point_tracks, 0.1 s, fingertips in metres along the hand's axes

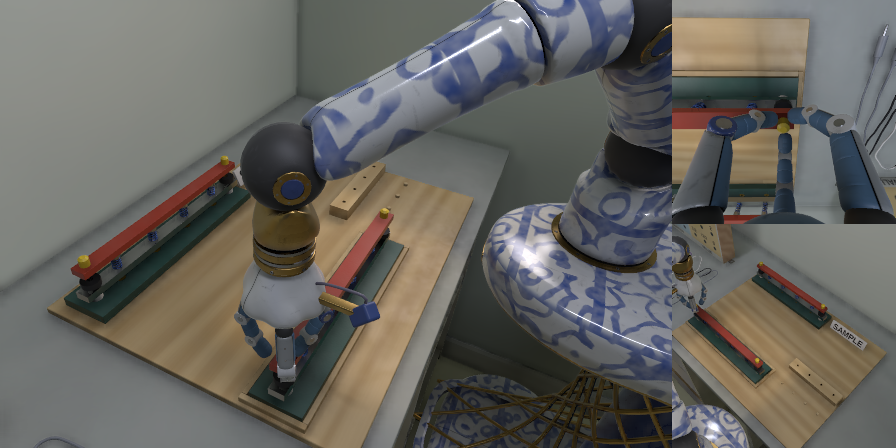R -60 151 560, -7 80 60, -82 30 -49, 23, tips 0 -17 143, 16 4 144, -20 13 148. Base. Camera 564, 6 -79 -61
0: (283.5, 278.1, 0.487)
1: (298.8, 345.2, 0.570)
2: (266.8, 361.1, 0.549)
3 thumb: (0.000, -0.017, 0.143)
4 index: (0.016, 0.004, 0.144)
5 middle: (-0.020, 0.013, 0.148)
base: (0.000, 0.000, 0.000)

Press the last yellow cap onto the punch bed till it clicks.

0: (282.1, 288.8, 0.497)
1: (305.6, 348.8, 0.585)
2: (258.4, 372.7, 0.555)
3 thumb: (0.000, -0.025, 0.147)
4 index: (0.023, 0.021, 0.150)
5 middle: (-0.027, 0.011, 0.149)
base: (0.000, 0.000, -0.001)
